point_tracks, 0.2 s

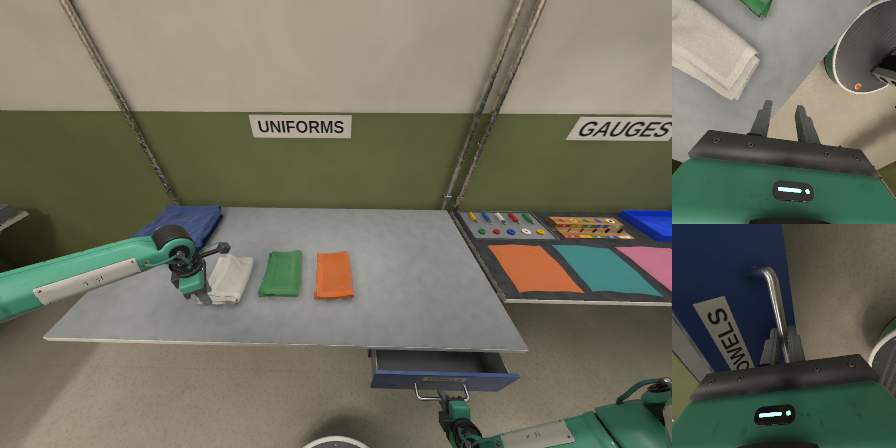R 338 552 713, 3 7 100, -1 100 -7, 12. L -372 205 645, -1 77 64, 42 58 -69, 34. Base. Head 0 40. Camera 1562, 0 -76 -64
0: (461.4, 428.5, 0.593)
1: (441.0, 391.4, 0.714)
2: (441.2, 401.9, 0.711)
10: (188.9, 267.6, 0.568)
11: (206.3, 302.0, 0.627)
12: (205.8, 286.8, 0.664)
base: (0.000, 0.000, 0.000)
head: (0.001, 0.697)

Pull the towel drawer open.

0: (465.0, 440.6, 0.574)
1: (443.4, 402.7, 0.694)
2: (443.6, 409.7, 0.692)
10: (188.7, 267.8, 0.568)
11: (206.1, 302.2, 0.626)
12: (205.7, 286.9, 0.664)
